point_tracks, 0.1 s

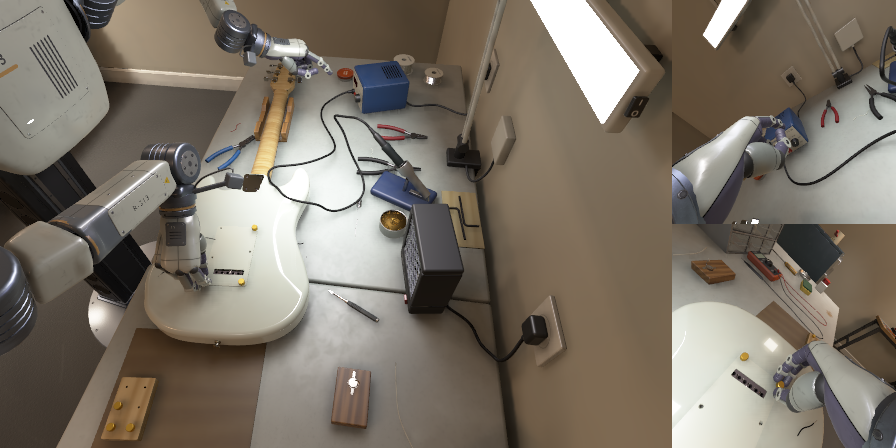R -254 100 725, 1 61 79, 3 79 -61, 6, tips 14 35 125, 24 55 125, 6 57 126, -10 43 56, -22 42 51. L -77 -390 1031, 37 49 79, -90 40 16, 0, tips 33 -78 94, 29 -110 121, 5 -40 64, -10 -37 59, -22 -37 54. Base. Camera 716, 0 -61 -79
0: (181.1, 239.5, 0.630)
1: (203.1, 269.7, 0.733)
2: (200.7, 281.5, 0.718)
3: (0.014, 0.035, 0.125)
4: (0.024, 0.055, 0.125)
5: (0.006, 0.057, 0.126)
6: (-0.010, 0.043, 0.056)
7: (-0.022, 0.042, 0.051)
10: (285.8, 40.4, 0.937)
11: (303.2, 80.8, 1.033)
12: (309.8, 77.3, 1.030)
13: (0.033, -0.078, 0.094)
14: (0.029, -0.110, 0.121)
15: (0.005, -0.040, 0.064)
16: (-0.010, -0.037, 0.059)
17: (-0.022, -0.037, 0.054)
base: (0.000, 0.000, 0.000)

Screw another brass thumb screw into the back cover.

0: (181.1, 239.5, 0.629)
1: (200.7, 268.0, 0.735)
2: (203.1, 283.2, 0.715)
3: (0.014, 0.030, 0.124)
4: (0.024, 0.062, 0.125)
5: (0.006, 0.063, 0.125)
6: (-0.010, 0.043, 0.057)
7: (-0.022, 0.041, 0.053)
10: (285.8, 40.4, 0.937)
11: (303.3, 80.8, 1.033)
12: (309.8, 77.4, 1.030)
13: (0.033, -0.078, 0.095)
14: (0.029, -0.111, 0.121)
